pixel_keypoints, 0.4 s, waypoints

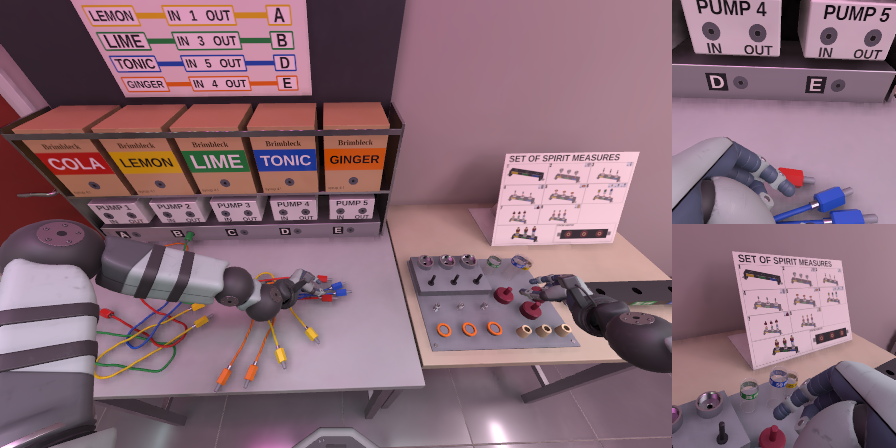R 411 132 519, -37 17 91, 82 -40 41, 16, tips 12 19 104, 13 60 106, 5 37 62, -8 34 56. L -43 166 654, 72 39 57, 37 47 -80, 16, tips 13 -20 105, 13 -59 105, 5 -37 63, -8 -34 56. Base. Head 0 45. Camera 648, 0 -71 -71

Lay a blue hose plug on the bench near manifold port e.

R771599498689597501696587496t500500500i500500500m500500501r500500501 L446577516486603510481587519t500500500i499499500m501500500r500500500 B500500500
